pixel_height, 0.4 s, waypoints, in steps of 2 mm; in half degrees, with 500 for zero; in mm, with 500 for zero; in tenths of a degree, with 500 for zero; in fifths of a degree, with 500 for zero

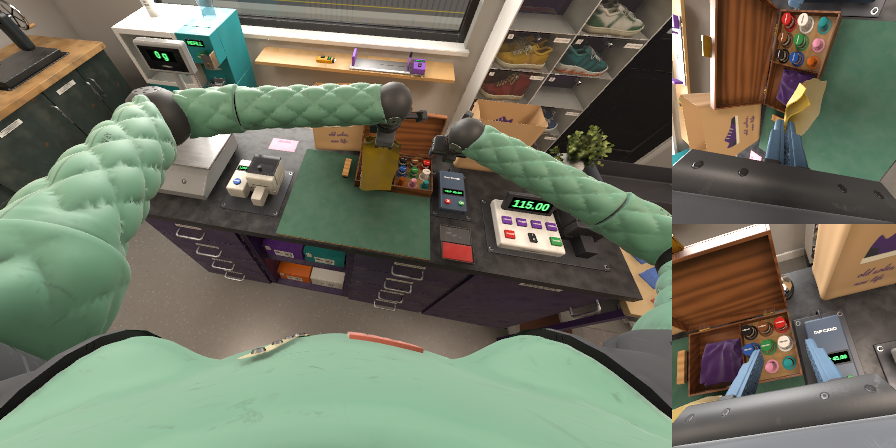R 366 604 657, 11 82 56, 98 0 -20, 59. L 145 515 623, 9 87 48, -16 49 -86, 3. Base. Head 0 58. Camera 1679, 0 85 52, 100 0 0

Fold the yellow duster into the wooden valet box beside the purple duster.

R440153538 L381135579494501501499 B500500500
